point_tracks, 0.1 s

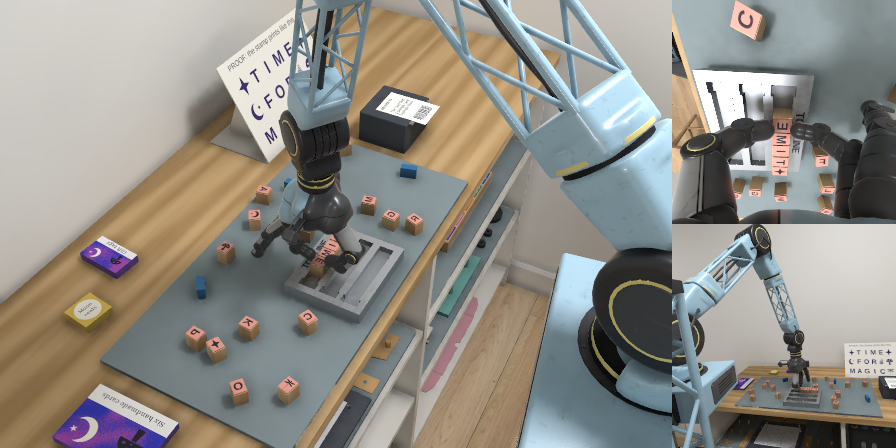R -29 63 1334, 1 73 69, -88 -32 36, 18, tips 0 -24 158, 30 106 171, 0 18 160, -30 106 170. Base. Camera 996, 0 -74 -67
0: (316.4, 207.9, 1.251)
1: (327.9, 263.2, 1.327)
2: (308.5, 255.6, 1.341)
3: (0.000, -0.024, 0.158)
4: (0.030, 0.106, 0.171)
5: (0.000, 0.018, 0.160)
6: (-0.030, 0.106, 0.170)
base: (0.000, 0.000, 0.000)

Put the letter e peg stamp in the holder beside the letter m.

0: (316.3, 207.0, 1.250)
1: (327.9, 262.5, 1.326)
2: (308.4, 254.8, 1.340)
3: (0.000, -0.025, 0.158)
4: (0.030, 0.107, 0.171)
5: (0.000, 0.019, 0.160)
6: (-0.030, 0.106, 0.169)
